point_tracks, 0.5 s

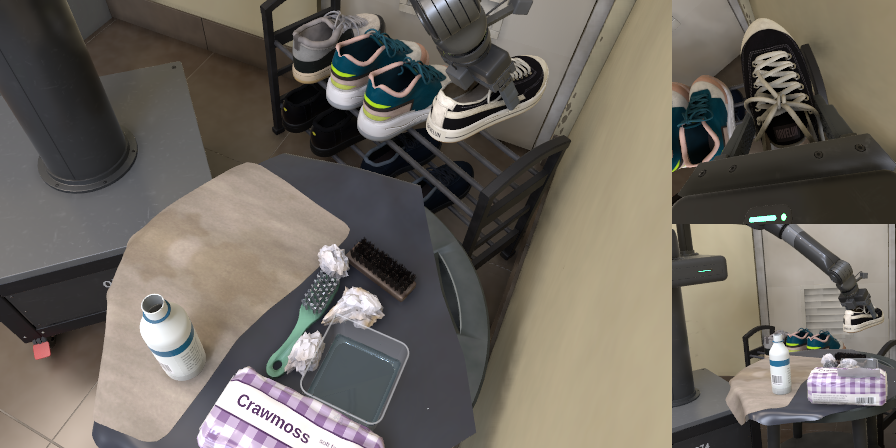R 258 -224 914, 49 30 82, 58 59 -56, 80. Camera 1151, 1 -58 -81
0: (469.3, 47.8, 0.816)
1: (468.9, 75.0, 0.942)
2: (513.5, 102.1, 0.886)

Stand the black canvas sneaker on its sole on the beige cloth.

0: (470.2, 40.7, 0.804)
1: (471.9, 70.4, 0.928)
2: (512.7, 94.8, 0.877)
